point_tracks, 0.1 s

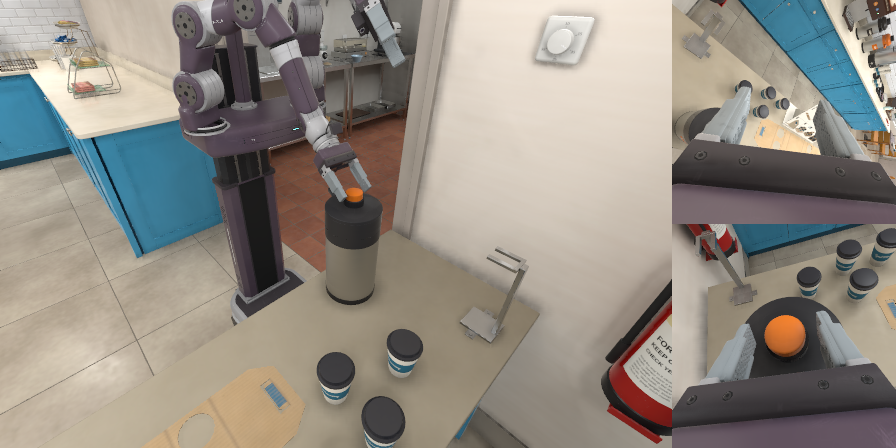R 45 -84 805, 49 86 -16, -78 35 -51, 70. L 114 -358 652, 33 90 -27, -42 -12 -90, 72. Base. Camera 733, 1 -82 -58
0: (329.3, 150.2, 0.824)
1: (366.0, 184.2, 0.828)
2: (338.8, 195.1, 0.782)
10: (369.6, 4.2, 0.685)
11: (384.6, 31.9, 0.611)
12: (396.7, 59.7, 0.694)
base: (0.000, 0.000, 0.000)

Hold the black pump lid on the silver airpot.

0: (328.8, 147.6, 0.822)
1: (365.5, 181.7, 0.825)
2: (338.3, 192.4, 0.779)
10: (369.7, 4.3, 0.685)
11: (384.8, 32.1, 0.611)
12: (396.8, 59.9, 0.694)
